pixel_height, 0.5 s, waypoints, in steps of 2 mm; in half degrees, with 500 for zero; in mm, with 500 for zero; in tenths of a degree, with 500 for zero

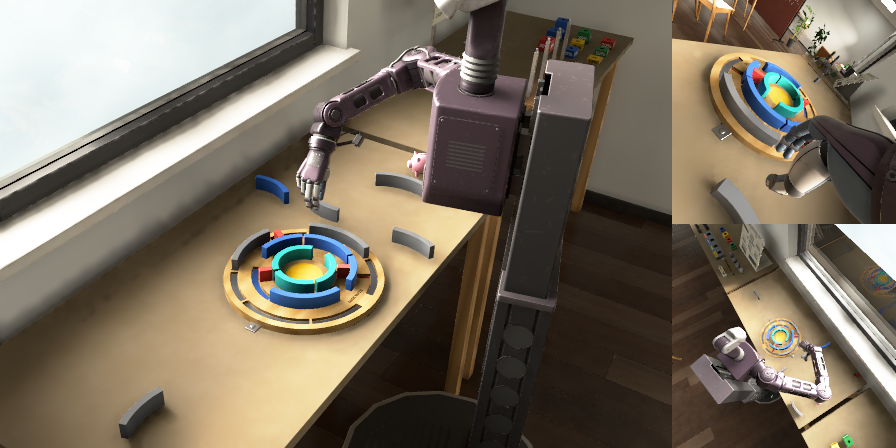R -12 972 1515, 0 100 0, -36 0 -93, 28, tips 12 19 105, 20 60 105, 5 59 105, -9 34 55, -18 32 50. Base. Camera 1847, 2 56 82, 100 -3 0

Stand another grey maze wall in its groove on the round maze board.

R326197428500526500501t500500500i500500500m500500500r500500500l500500500
